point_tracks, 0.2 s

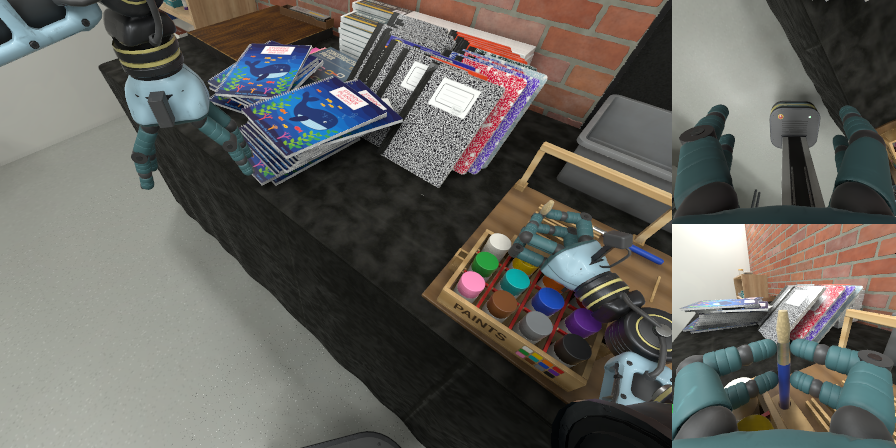R 334 -14 547, -32 -74 59, 95 -24 20, 11, tips 19 -14 108, 19 13 109, -19 13 108, -19 -13 108. L -192 -82 444, 0 63 77, 98 -17 14, 112, tips 19 66 131, 19 -66 131, -19 -66 131, -19 66 131. Base. Camera 529, 0 -63 -78
0: (584.4, 273.4, 0.477)
1: (522.6, 217.0, 0.544)
2: (537.5, 212.7, 0.550)
3: (0.019, -0.014, 0.108)
4: (0.019, 0.013, 0.109)
5: (-0.019, 0.013, 0.108)
6: (-0.019, -0.013, 0.108)
10: (160.6, 79.0, 0.351)
11: (245.2, 157.3, 0.452)
12: (147.0, 170.6, 0.435)
13: (0.019, 0.066, 0.131)
14: (0.019, -0.066, 0.131)
15: (-0.019, -0.066, 0.131)
16: (-0.019, 0.066, 0.131)
base: (0.000, 0.000, 0.000)

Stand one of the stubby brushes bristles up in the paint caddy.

0: (588.3, 277.5, 0.472)
1: (525.5, 220.0, 0.539)
2: (540.6, 215.6, 0.546)
4: (0.019, 0.014, 0.108)
5: (-0.019, 0.014, 0.108)
10: (160.5, 79.1, 0.350)
11: (245.2, 157.2, 0.452)
12: (147.0, 170.6, 0.435)
base: (0.000, 0.000, 0.001)
